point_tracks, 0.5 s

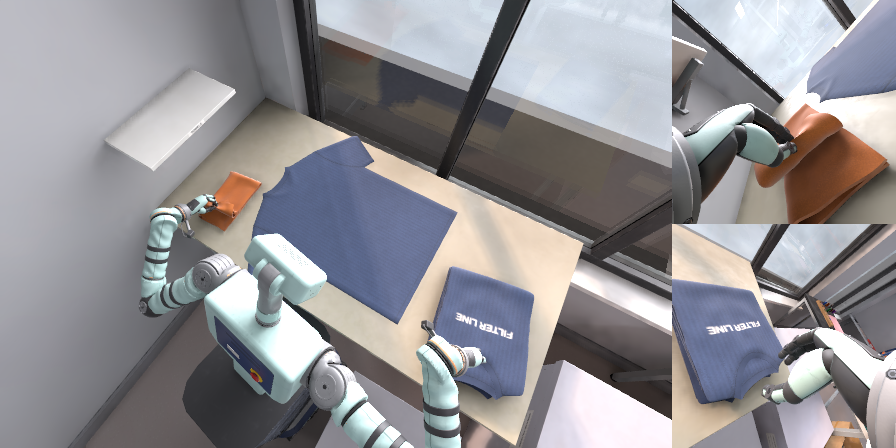R 309 335 839, 3 46 89, 100 -6 -1, 43, tips 13 12 104, 18 67 105, 3 67 105. L -462 -65 1268, 26 11 96, -50 86 3, 0, tips 15 -36 102, 18 -49 106, 7 -46 104. Base. Camera 1151, -3 -46 -89
0: (475.1, 351.9, 0.732)
1: (446.4, 358.2, 0.839)
2: (471.5, 356.6, 0.839)
3: (0.013, 0.012, 0.104)
4: (0.018, 0.067, 0.105)
5: (0.003, 0.067, 0.105)
10: (191.0, 200.0, 1.153)
11: (211.1, 208.0, 1.268)
12: (213.7, 203.4, 1.267)
13: (0.015, -0.036, 0.102)
14: (0.018, -0.049, 0.106)
15: (0.007, -0.046, 0.104)
base: (0.000, 0.000, 0.000)

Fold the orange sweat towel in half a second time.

0: (475.2, 351.9, 0.732)
1: (446.5, 358.2, 0.839)
2: (471.4, 356.7, 0.839)
10: (188.6, 206.8, 1.159)
11: (209.6, 213.2, 1.274)
12: (212.1, 208.7, 1.273)
13: (0.019, -0.067, 0.082)
14: (0.016, -0.022, 0.091)
15: (0.005, -0.036, 0.098)
